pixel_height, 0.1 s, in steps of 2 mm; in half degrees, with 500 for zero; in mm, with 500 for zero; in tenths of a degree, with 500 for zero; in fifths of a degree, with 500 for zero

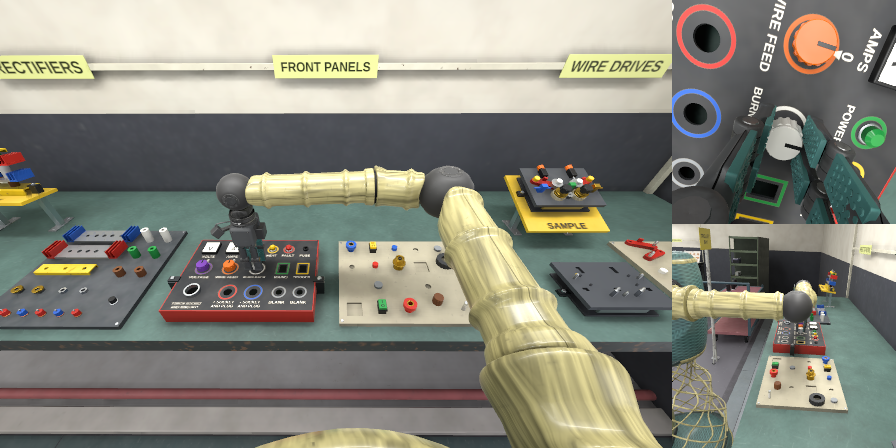R -238 550 537, 0 100 0, 0 0 100, 27. Base. Head -12 38. Camera 1435, 0 61 79, 100 0 0

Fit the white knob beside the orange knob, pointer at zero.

R254260441500500500473 B500500500 E500500
